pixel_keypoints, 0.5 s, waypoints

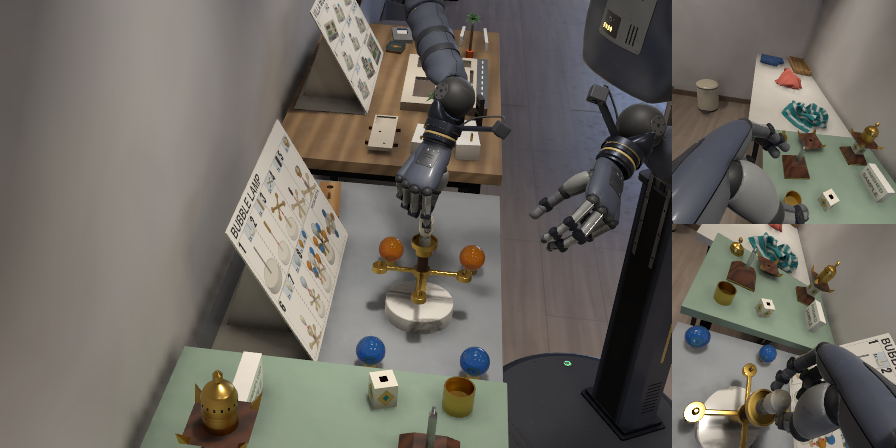R 160 -6 1587, -2 84 54, -54 45 -71, 7, tips 5 30 124, 25 60 126, 6 44 69, -10 41 62, -22 40 55. L 310 3 1323, -79 55 27, -6 -51 86, 64, tips 15 -7 125, 24 -86 125, 6 -86 125, -10 -40 66, -21 -39 60. Camera 1864, 2 -84 -54

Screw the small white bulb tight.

R594404499592488498586497501t512502499i490498499m500500499r500500500l500500500 L778433500701481498714522501t500500500i500500500m500500500r500500501l500500500
